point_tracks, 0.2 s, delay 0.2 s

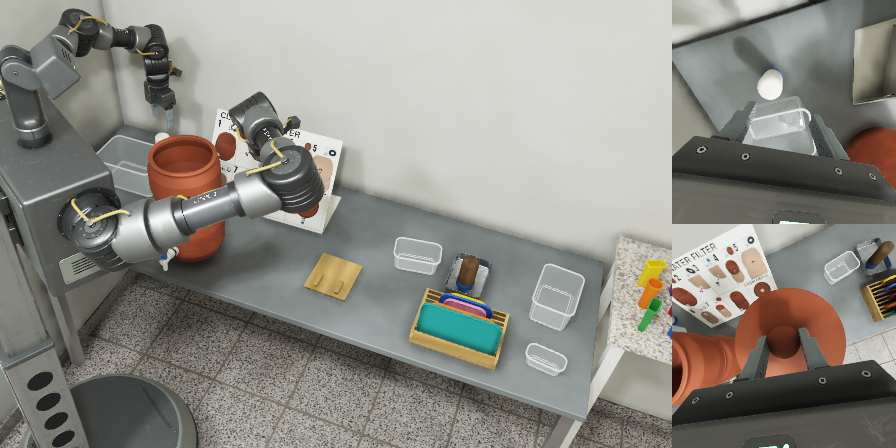R -123 -131 1719, 21 32 92, 86 38 -33, 41. L -566 -346 2255, -6 73 68, 68 53 -51, 75. Base. Camera 1523, 6 -73 -68
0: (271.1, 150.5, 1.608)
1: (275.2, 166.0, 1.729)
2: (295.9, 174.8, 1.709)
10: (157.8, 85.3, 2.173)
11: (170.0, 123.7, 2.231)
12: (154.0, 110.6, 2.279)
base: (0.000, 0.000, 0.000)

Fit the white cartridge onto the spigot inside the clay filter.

0: (270.9, 150.2, 1.607)
1: (276.7, 166.3, 1.726)
2: (294.1, 173.7, 1.709)
10: (153.6, 91.0, 2.227)
11: (167.4, 127.6, 2.288)
12: (148.7, 116.0, 2.329)
